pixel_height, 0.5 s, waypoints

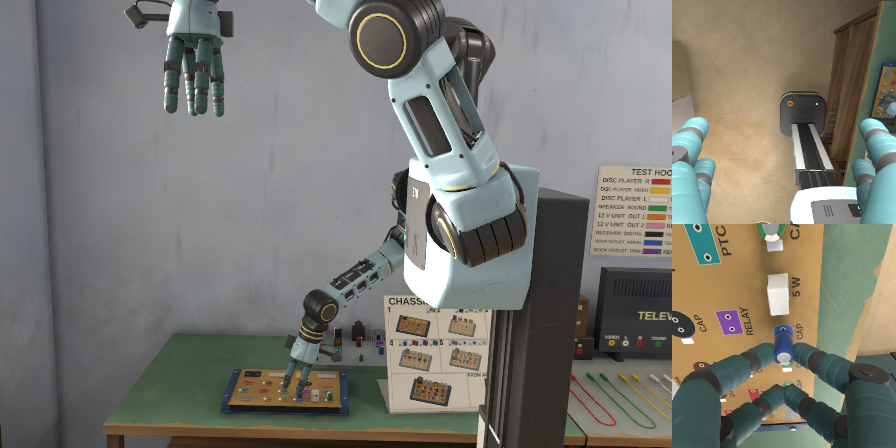R -88 636 1307, -29 96 0, -6 -1 -100, 9, tips 19 -13 130, 19 13 130, -19 5 128, -19 -5 127. L -191 -28 772, 0 100 0, -4 0 100, 112, tips 19 66 131, 19 -66 131, -19 -66 131, -19 66 131. Base. Camera 702, 1 17 99, 100 -3 0

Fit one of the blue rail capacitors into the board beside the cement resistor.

R292389054500498500491t500521489i498468480m500476484r500523485 L196104730500500500500 B500500500
